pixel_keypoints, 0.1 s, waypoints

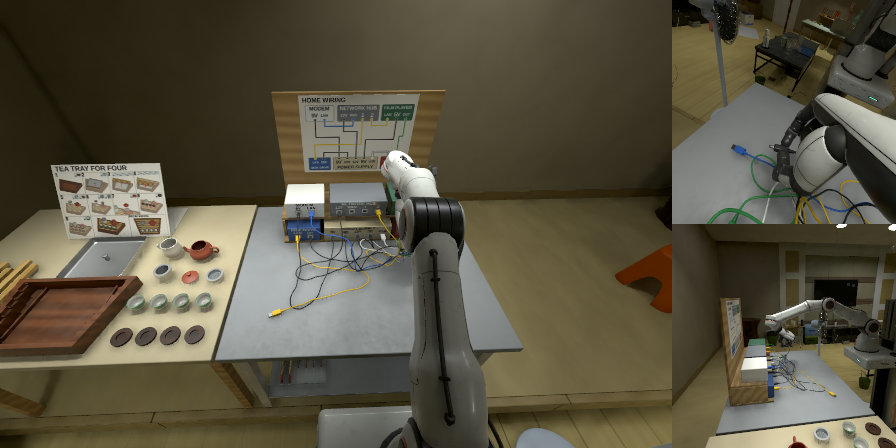R 309 75 922, 30 68 67, 13 67 -73, 0, tips 24 52 154, 26 80 157, 9 64 89, -15 61 79, -31 59 72. Base. Head -2 42. Camera 794, 0 -74 -67

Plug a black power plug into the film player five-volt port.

R583488510584519516587524517t501506497i501493497m500499501r500501500l501500501 B500500500 E496499
